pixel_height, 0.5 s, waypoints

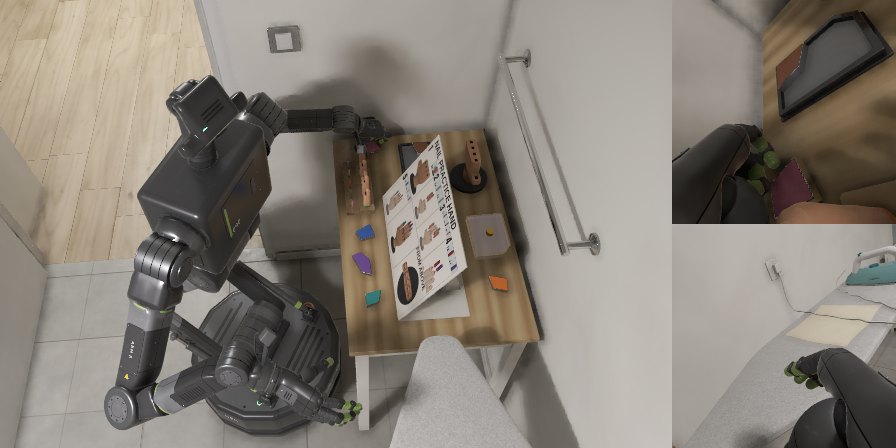R -44 1231 457, 77 52 36, 47 -8 -88, 96, tips 15 -12 123, 21 106 124, 4 106 125, -13 107 122, -28 104 102. L 46 1520 1364, -8 98 20, -93 0 -38, 32, tips 16 -15 108, 16 -80 109, 7 -44 74, -10 -40 66, -21 -39 59. Base. Camera 1525, -4 82 57, 100 5 0

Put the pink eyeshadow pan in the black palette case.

R341384294500500500500 L370146004500500500494t500496498i500505498m500500500r500500500l500500500 B500500500
